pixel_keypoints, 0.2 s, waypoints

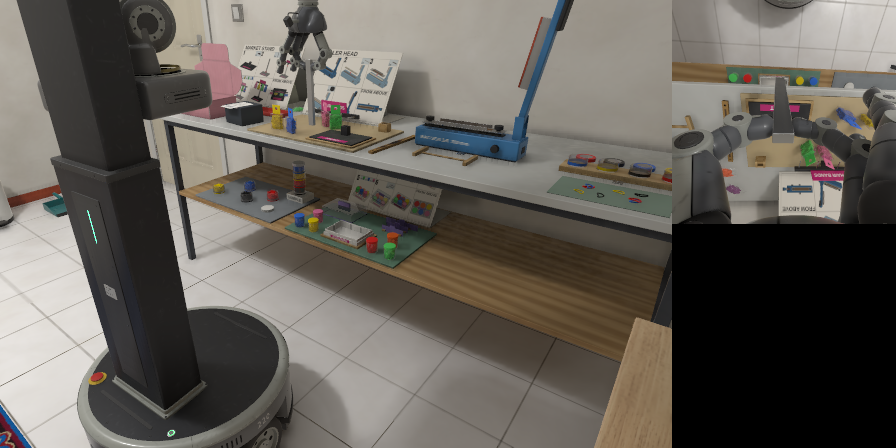R -82 -474 1382, -1 89 45, -78 -29 55, 13, tips 0 -21 157, 30 95 176, 0 16 159, -30 95 176. Base. Camera 1211, -2 -90 -43

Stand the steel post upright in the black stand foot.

R472205500475269503470268497t500511494i500500500m500479488r500500500 B598500501
